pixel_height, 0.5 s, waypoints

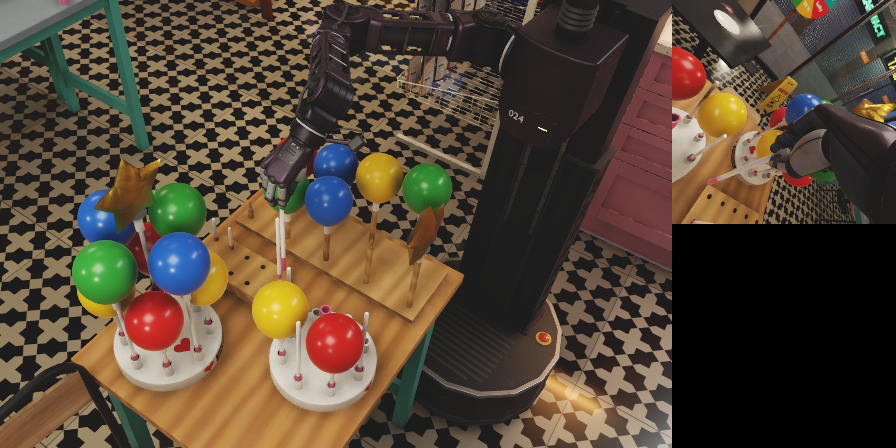R -59 836 817, -16 99 3, -61 -7 -79, 2, tips 13 31 104, 20 45 106, 6 47 105, -8 34 54, -18 33 49. Base. Camera 1204, 3 74 67, 100 -4 0

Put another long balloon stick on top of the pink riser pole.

R324219412499493498498t499502500i500499499m500499500l500500500
